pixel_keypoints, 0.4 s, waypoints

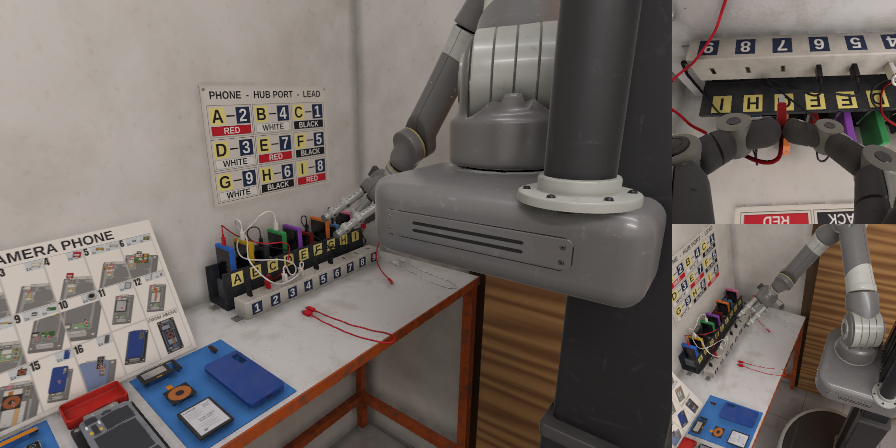R 76 -6 1165, -40 68 61, -74 15 -66, 1, tips 0 -15 158, 30 126 155, 0 9 160, -30 125 157. Base. Camera 1267, -4 -96 -27

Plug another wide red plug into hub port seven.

R546449500527494498524496502t500513492i500500500m500479486r500501498
